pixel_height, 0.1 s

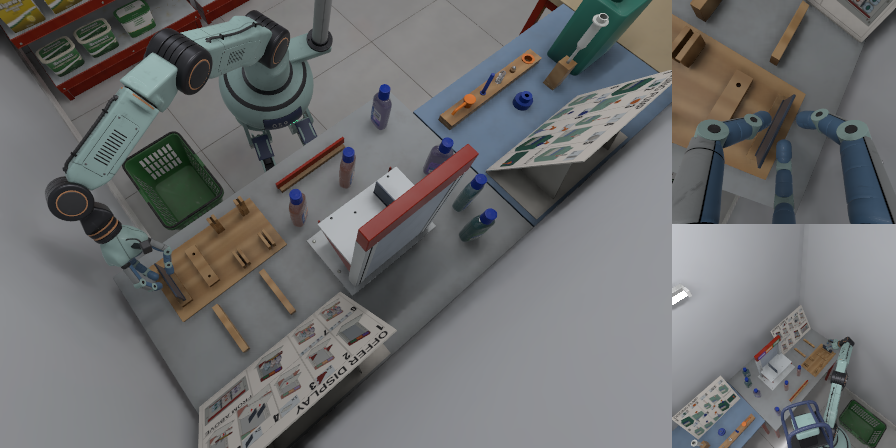R -398 872 193, 40 82 -42, -75 3 -66, 31, tips 0 -24 147, 20 12 146, -20 12 146. Base. Camera 975, 1 94 35, 100 -1 0

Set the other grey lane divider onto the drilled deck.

R159276099500500500501t500500500i500500500m500500500 B500500500
